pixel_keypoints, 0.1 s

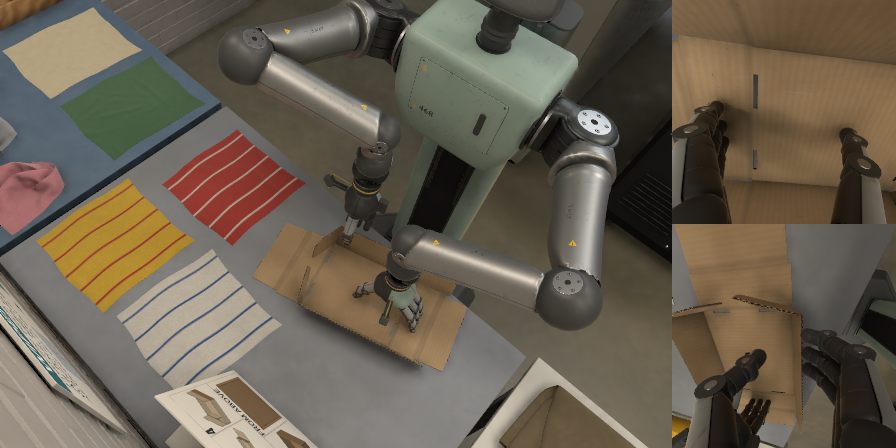R 41 14 1274, -15 62 77, 41 -67 62, 40, tips 0 -30 145, 23 28 146, 0 28 146, -23 28 146. L 119 192 1275, -8 51 85, -91 -39 15, 126, tips 0 76 145, 23 -74 146, 0 -74 146, -23 -74 147. Base. Camera 1202, 8 -50 -86

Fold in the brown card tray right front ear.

R537454508520520504531492508t500500500i500500500m500500500r500499500 L558592509523606507576642509t500492503i500503502m500504502r500509503 B500500500
